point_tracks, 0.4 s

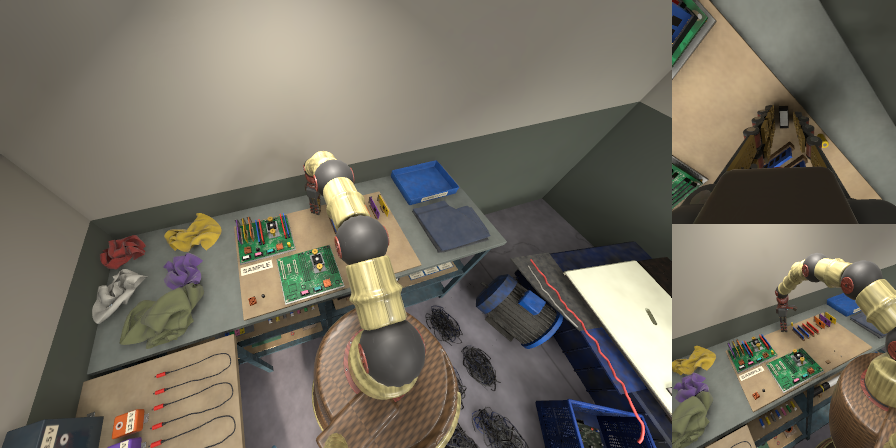R -99 -82 1300, 0 59 81, 36 -76 55, 31. Base. Camera 1045, 0 -59 -81
0: (314.5, 191.4, 1.203)
1: (314.0, 210.8, 1.286)
2: (317.9, 203.8, 1.314)
base: (0.000, 0.000, 0.000)

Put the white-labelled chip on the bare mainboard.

0: (314.5, 191.5, 1.204)
1: (315.2, 208.7, 1.295)
2: (316.7, 205.9, 1.307)
